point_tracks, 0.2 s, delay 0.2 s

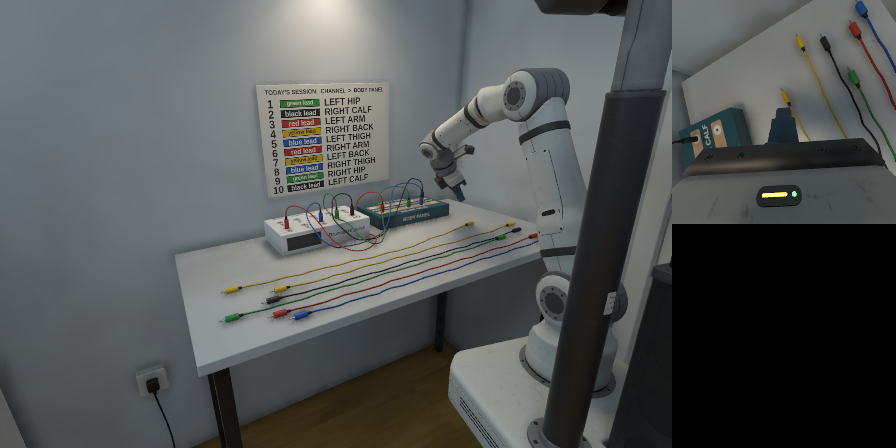R 415 -89 1175, 54 66 52, 18 51 -84, 0. Base. Camera 427, -4 -95 -32
0: (445.9, 169.6, 1.113)
1: (458.1, 195.0, 1.183)
2: (461.0, 197.6, 1.167)
base: (0.000, 0.000, 0.000)

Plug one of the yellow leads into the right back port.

0: (445.2, 173.7, 1.116)
1: (456.2, 196.5, 1.197)
2: (463.2, 202.0, 1.161)
